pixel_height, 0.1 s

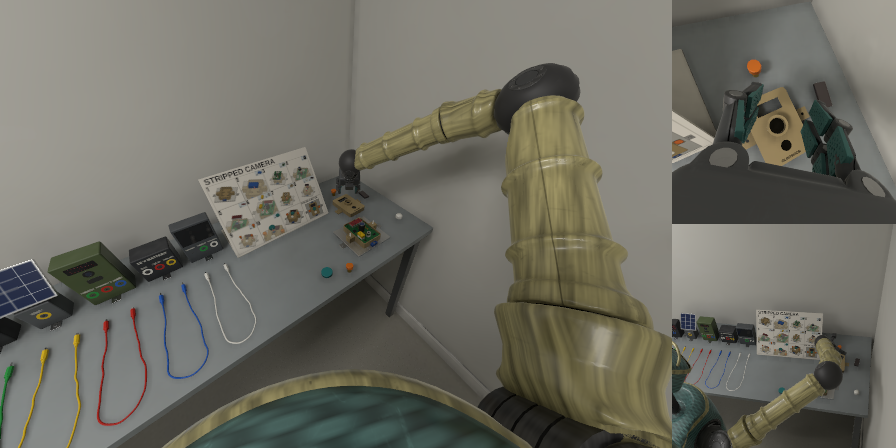R 53 550 855, 0 81 58, 100 0 0, 62. Base. Head -14 42. Camera 652, 0 67 74, 100 0 0

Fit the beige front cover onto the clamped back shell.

R347189089501500501499 B500500500
